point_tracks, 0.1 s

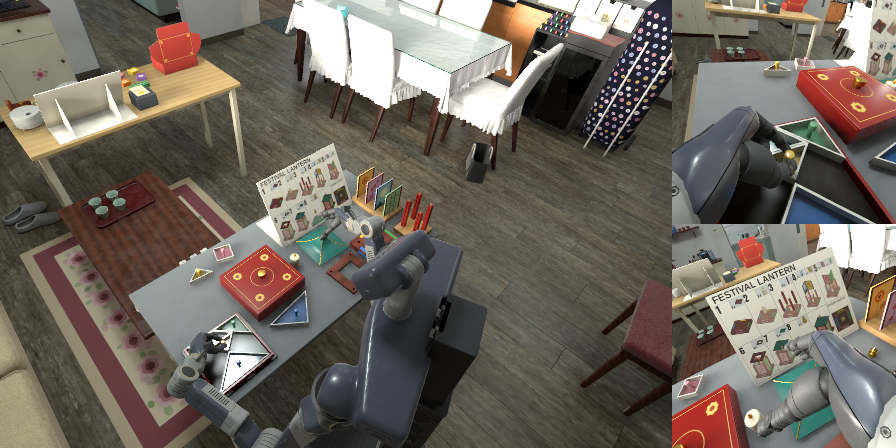R -52 6 1518, -80 42 43, -1 -72 69, 96, tips 15 -12 123, 21 106 124, 4 106 125, -13 107 122, -28 104 102. L -382 395 1334, 50 19 85, 64 58 -51, 3, tips 15 -34 124, 16 -58 126, 7 -45 63, -10 -43 56, -22 -42 51. Base. Camera 1315, 5 -69 -73
0: (347.1, 210.9, 1.466)
1: (321.2, 236.0, 1.478)
2: (321.6, 213.8, 1.558)
3: (0.015, -0.012, 0.123)
4: (0.021, 0.106, 0.124)
5: (0.004, 0.106, 0.125)
6: (-0.013, 0.107, 0.122)
7: (-0.028, 0.104, 0.102)
10: (191.5, 344.0, 1.232)
11: (222.0, 344.2, 1.328)
12: (218.6, 339.1, 1.340)
13: (0.015, -0.034, 0.124)
14: (0.016, -0.058, 0.126)
15: (0.007, -0.045, 0.063)
16: (-0.010, -0.043, 0.056)
17: (-0.022, -0.042, 0.051)
base: (0.000, 0.000, 0.000)

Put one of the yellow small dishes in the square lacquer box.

0: (347.0, 210.9, 1.466)
1: (321.2, 236.0, 1.478)
2: (321.5, 213.8, 1.558)
10: (191.2, 344.1, 1.236)
11: (221.5, 344.0, 1.332)
12: (218.5, 339.6, 1.342)
13: (0.016, -0.044, 0.122)
14: (0.018, -0.048, 0.123)
15: (0.007, -0.045, 0.064)
